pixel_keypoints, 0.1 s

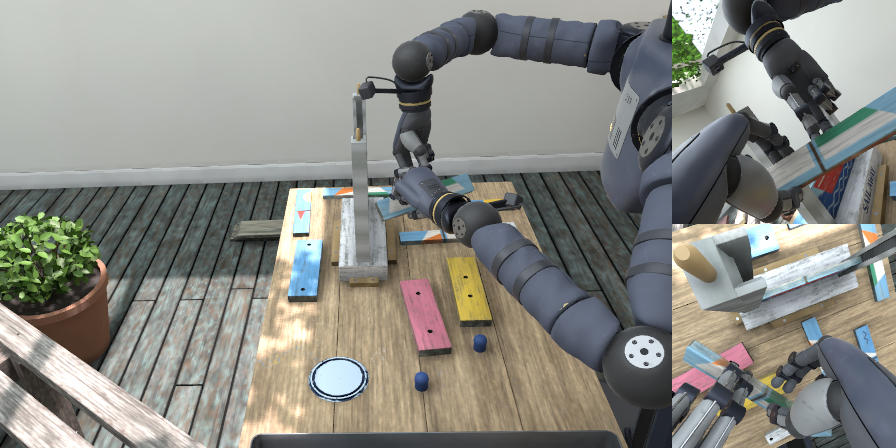R 166 -82 1173, 38 91 -17, -31 29 90, 17, tips 16 30 125, 24 61 126, 6 63 125, -10 40 66, -22 39 59. L 132 -43 1138, -29 28 91, 37 91 -17, 32, tips 15 -22 124, 24 -69 125, 6 -69 125, -10 -42 56, -22 -41 51. Base. Camera 779, -5 -85 -53

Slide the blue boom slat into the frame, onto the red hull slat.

R564362498592442502586449494t500505500i500493500m500495500r500500500l500500500 L599430500574477501567450499t503472492i499513497m500513496r499500501l501501501 B500500500
